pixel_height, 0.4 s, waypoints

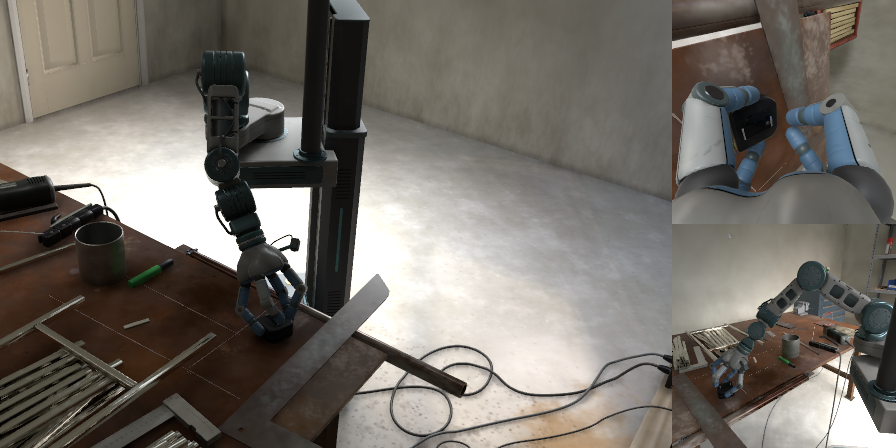R -46 946 1223, 42 75 -50, -19 -47 -86, 52, tips 0 -55 156, 17 0 148, 0 17 148, -53 0 157. Camera 1002, 3 50 86, 100 -7 0

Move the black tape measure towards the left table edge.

R281319052500500500507t500495500i504500501m500504501r496500500
